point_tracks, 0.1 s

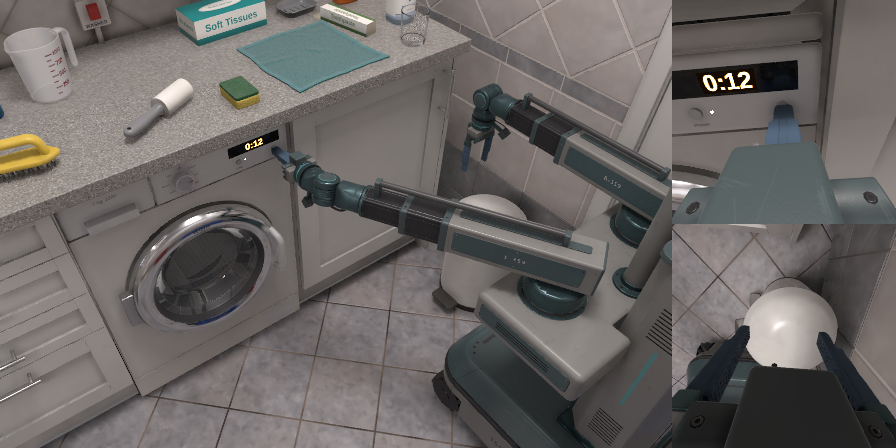R 443 -198 1785, 1 72 69, 81 -41 41, 80. L -158 -193 1488, -57 -47 68, 82 -41 40, 0. Camera 1651, -1 -72 -69
0: (479.9, 129.8, 1.701)
1: (462.2, 166.9, 1.764)
2: (484.4, 155.6, 1.805)
10: (299.3, 168.6, 1.406)
11: (279.0, 149.1, 1.492)
12: (272.6, 151.8, 1.484)

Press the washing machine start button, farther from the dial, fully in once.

0: (479.8, 129.9, 1.701)
1: (462.1, 166.9, 1.764)
2: (484.3, 155.6, 1.805)
10: (301.2, 170.4, 1.402)
11: (280.7, 150.8, 1.488)
12: (274.3, 153.5, 1.480)
